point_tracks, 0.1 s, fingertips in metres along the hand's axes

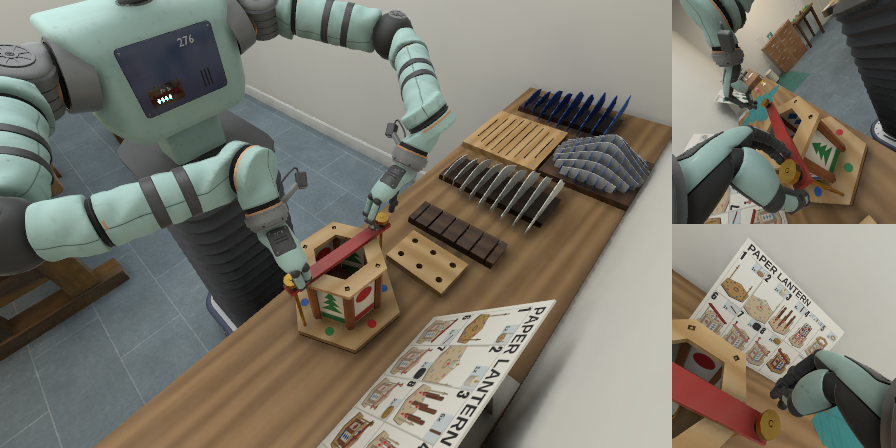R -59 96 560, 9 66 75, 44 64 -62, 0, tips 13 47 98, 18 40 103, 5 35 98. L 94 -16 668, 7 67 74, 71 -56 44, 44, tips 13 -11 104, 20 -67 105, 5 -67 105. Base. Camera 689, -7 -67 -74
0: (285.8, 234.5, 0.471)
1: (297.6, 275.3, 0.567)
2: (302.1, 284.3, 0.554)
3 thumb: (0.013, 0.047, 0.098)
4 index: (0.018, 0.040, 0.103)
5 middle: (0.005, 0.035, 0.098)
10: (383.9, 167.5, 0.580)
11: (391.6, 206.4, 0.682)
12: (371.1, 223.7, 0.655)
13 thumb: (0.013, -0.011, 0.104)
14 index: (0.020, -0.067, 0.105)
15 middle: (0.005, -0.067, 0.105)
base: (0.000, 0.000, 0.000)

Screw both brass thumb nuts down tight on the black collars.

0: (285.3, 232.6, 0.469)
1: (296.5, 272.7, 0.566)
2: (302.3, 284.1, 0.550)
3 thumb: (0.014, 0.024, 0.104)
4 index: (0.021, 0.057, 0.107)
5 middle: (0.006, 0.057, 0.104)
10: (383.8, 167.5, 0.580)
11: (391.4, 206.5, 0.682)
12: (371.0, 223.7, 0.655)
15 middle: (0.005, -0.067, 0.106)
